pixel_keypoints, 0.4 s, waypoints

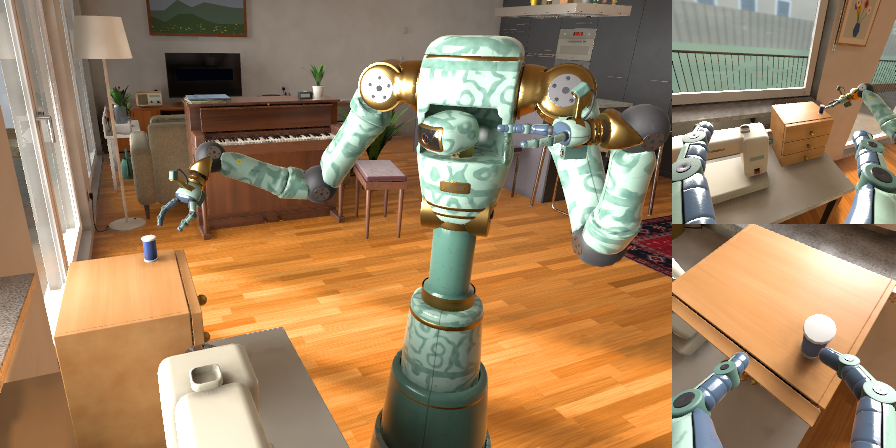R -333 1 983, -37 84 -40, -88 -18 44, 44, tips 0 -28 96, 0 27 97. L 247 -122 672, -100 5 2, 0 -39 92, 83, tips 0 50 96, 0 -49 97. Camera 1447, 2 -93 -36

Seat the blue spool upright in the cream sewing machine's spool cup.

R349447511333522510308513512t500500500i500501500 L763360501664356501689380501
